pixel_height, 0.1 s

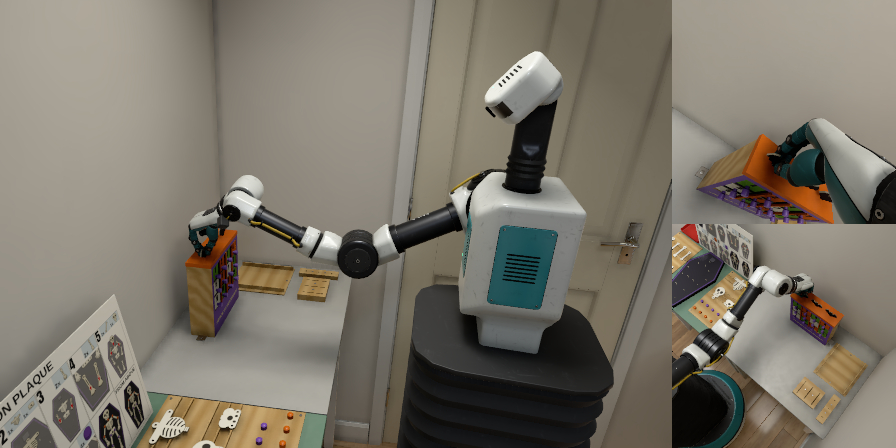R -317 582 1162, -8 98 20, -98 -11 16, 0, tips 14 39 125, 24 54 126, 6 55 126, -10 42 56, -22 42 51. Base. Camera 831, 2 39 92, 100 -5 0

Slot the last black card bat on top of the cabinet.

R204249248500500500509t500494499i500507500m500507499r500500500l501500500 B500500500
